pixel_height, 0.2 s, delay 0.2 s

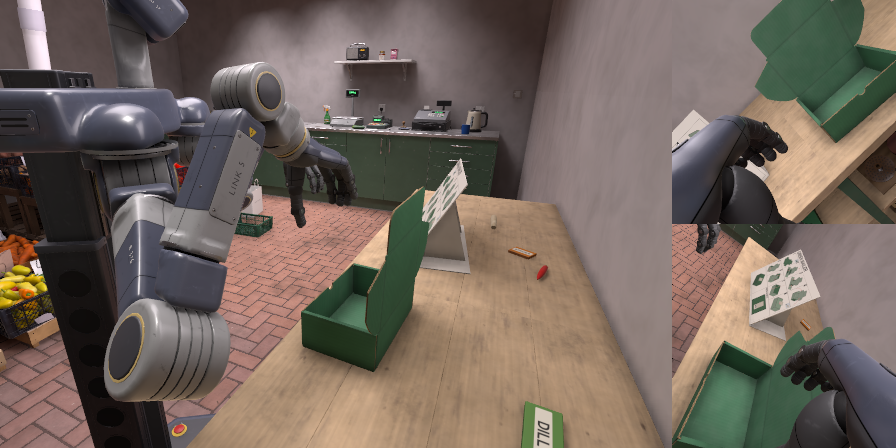R -28 190 598, 11 99 14, 60 -17 78, 76, tips 15 1 124, 21 92 125, 4 92 125, -13 92 121, -28 93 108. L -91 263 1000, 15 98 -12, -79 19 59, 75, tips 15 -2 125, 21 -91 126, 4 -91 125, -12 -92 122, -27 -93 108. Base. Camera 503, 0 34 94, 100 -1 0

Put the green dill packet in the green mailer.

R342185358499518503505t500497500i500503500m500503500r500504500l500503499 L302188241t500500500i500500500m500500500r500500500l500499500
